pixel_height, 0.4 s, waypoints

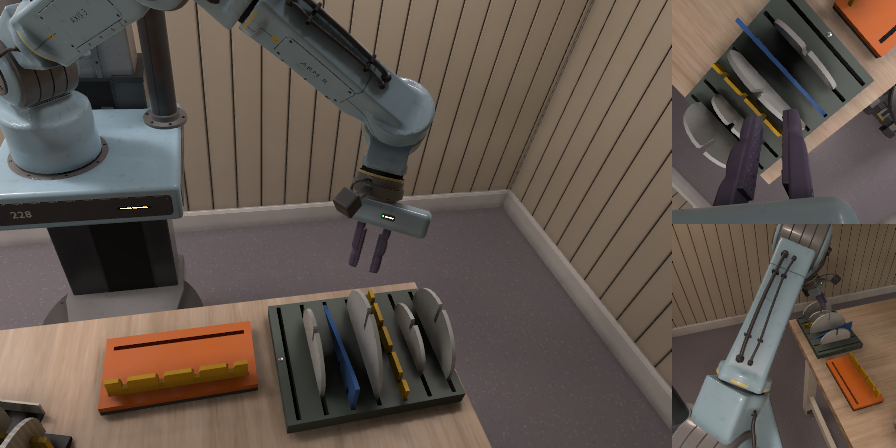R 81 462 456, -15 87 -47, -95 1 32, 18. Camera 641, 7 66 75, 99 -10 0

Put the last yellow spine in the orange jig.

R376274130500464501500
